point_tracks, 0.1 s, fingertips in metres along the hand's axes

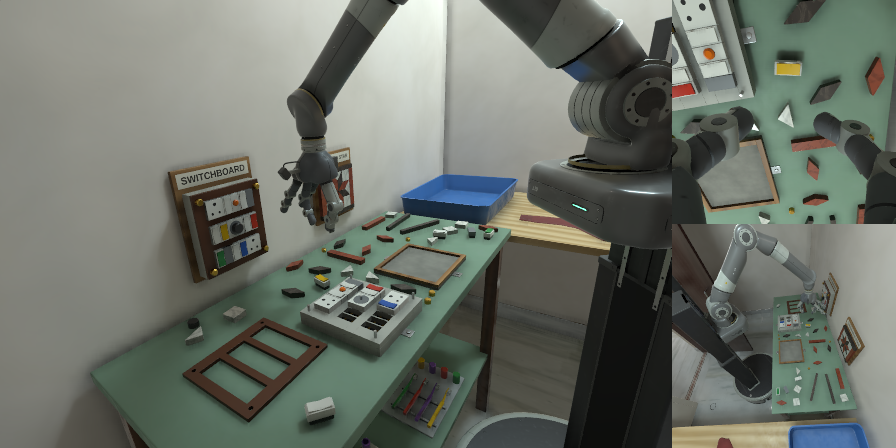R -40 -10 879, 7 93 35, -63 -23 74, 51, tips 0 -39 176, 30 124 157, 0 36 178, -30 125 157. Base. Camera 1291, -8 -94 -33
0: (315.1, 172.4, 0.837)
1: (327.9, 222.1, 0.852)
2: (311.1, 215.9, 0.905)
3 thumb: (0.000, -0.039, 0.176)
4 index: (0.030, 0.124, 0.157)
5 middle: (0.000, 0.036, 0.178)
6 ring: (-0.030, 0.125, 0.157)
base: (0.000, 0.000, 0.000)

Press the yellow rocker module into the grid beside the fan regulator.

0: (314.3, 193.2, 0.856)
1: (326.1, 241.7, 0.872)
2: (309.8, 234.0, 0.926)
4 index: (0.030, 0.124, 0.158)
5 middle: (0.000, 0.037, 0.178)
